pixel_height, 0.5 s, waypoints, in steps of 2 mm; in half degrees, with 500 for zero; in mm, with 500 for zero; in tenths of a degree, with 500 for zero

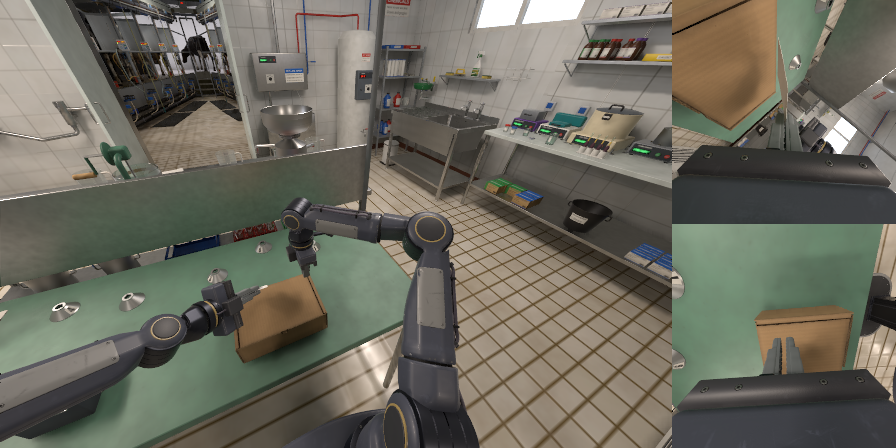R -97 552 475, 0 100 0, 42 0 -91, 6. L -219 506 368, 42 45 79, -28 -76 58, 0. Base. Camera 1544, 0 61 80, 100 0 0

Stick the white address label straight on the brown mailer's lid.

R305271496500500500502 L273291504500500500499 B500500500
